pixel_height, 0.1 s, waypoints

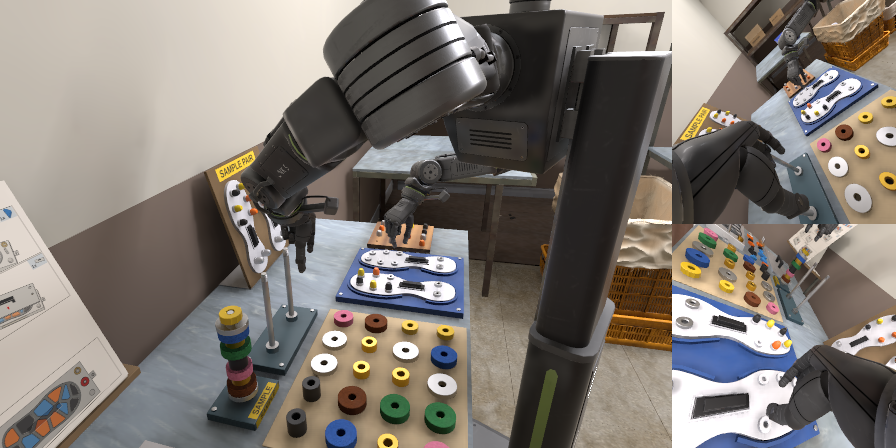R 159 495 999, 0 100 0, -83 0 -56, 14, tips 13 21 104, 13 57 105, 5 37 59, -8 34 54, -18 33 48. L -63 334 631, 0 100 0, -14 0 -99, 38, tips 13 -5 104, 12 -73 105, 5 -36 63, -9 -33 55, -18 -33 50. Base. Camera 572, -1 40 92, 100 3 0

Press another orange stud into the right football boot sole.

R413231077500500499501t500500501i500500500m500500501r500500501l500500500 L305255238501500500501t500501500i500499500m500500500r500500500l501500499 B500500500
